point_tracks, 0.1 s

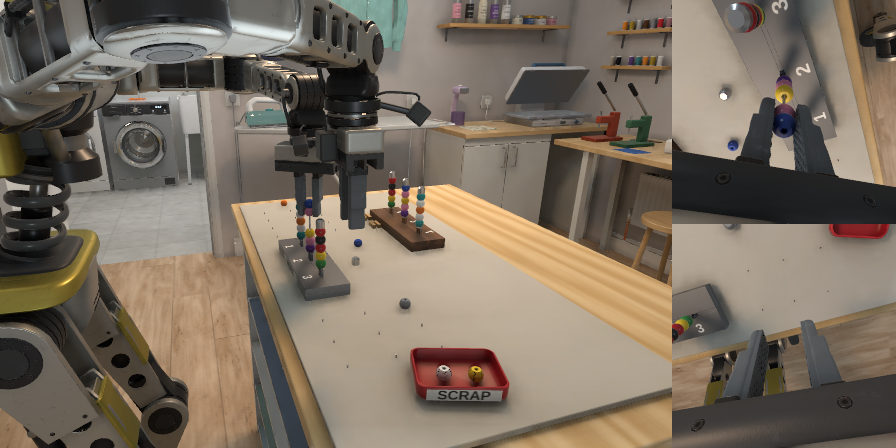R 22 -12 623, 1 94 34, 25 32 -91, 30. L -49 -26 861, 1 94 33, -95 -10 29, 18. Base. Camera 1213, 0 -94 -33
0: (351.3, 123.4, 0.582)
1: (346.2, 208.5, 0.646)
2: (356.6, 220.0, 0.600)
10: (306.7, 144.1, 0.821)
11: (299.1, 207.9, 0.867)
12: (318.0, 209.6, 0.856)
base: (0.000, 0.000, 0.000)

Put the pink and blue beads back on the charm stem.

10: (306.8, 148.6, 0.824)
11: (303.6, 212.4, 0.867)
12: (313.6, 213.3, 0.861)
